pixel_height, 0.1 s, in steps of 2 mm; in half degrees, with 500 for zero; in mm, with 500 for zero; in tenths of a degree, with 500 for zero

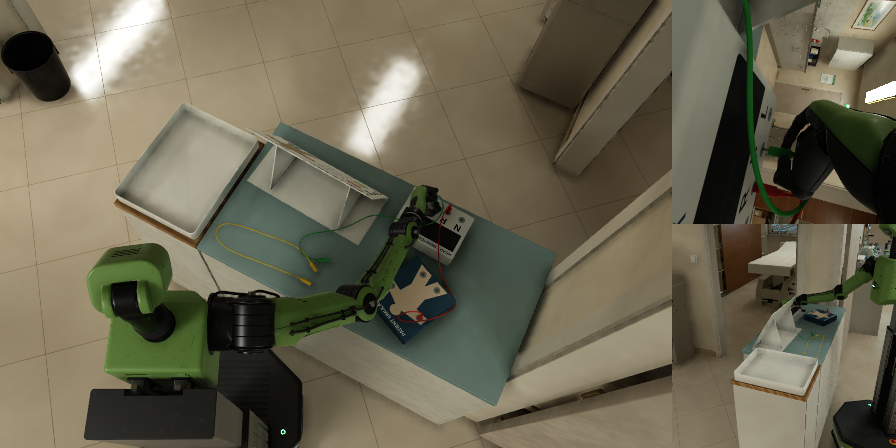R 369 1602 764, 84 47 27, -27 -7 96, 1, tips 17 35 106, 20 56 108, 6 45 63, -10 43 56. Base. Camera 2526, 3 92 39, 100 -3 0

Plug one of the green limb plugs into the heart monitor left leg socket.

R438200459499500500499t502509496i500491495m500500500r500500501 B500500500
